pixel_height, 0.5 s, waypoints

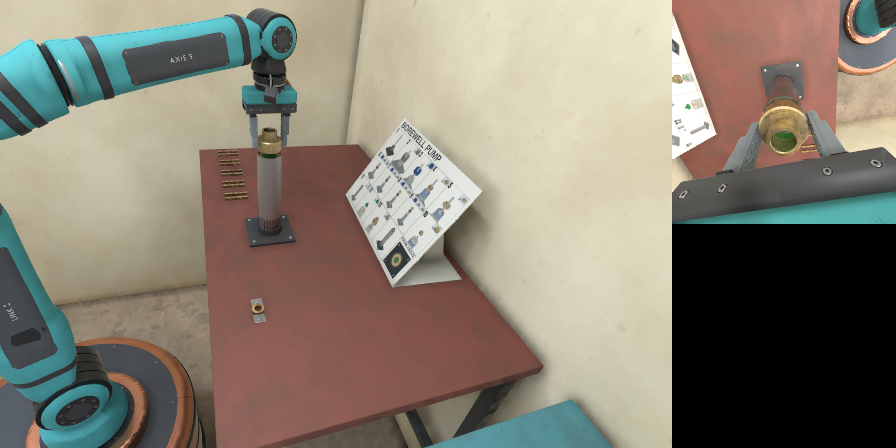R -118 358 805, 0 100 0, -92 0 -39, 57. Camera 624, 6 58 81, 99 -11 0

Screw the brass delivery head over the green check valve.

R268144255500500500488
